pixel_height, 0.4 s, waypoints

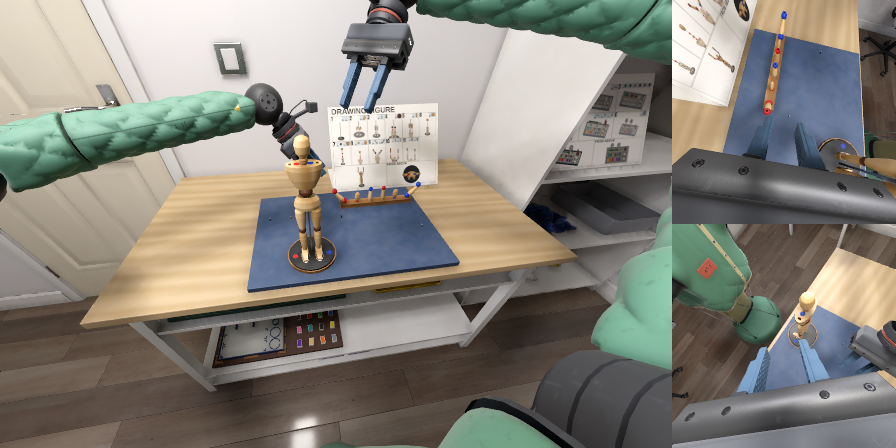R 39 107 467, -34 82 -46, -81 0 59, 41. L -43 306 604, 60 80 5, 10 -1 -99, 31. Camera 486, 0 65 76, 100 0 0

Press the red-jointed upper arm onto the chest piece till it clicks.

R357102379500500500500 L335181115502495499497
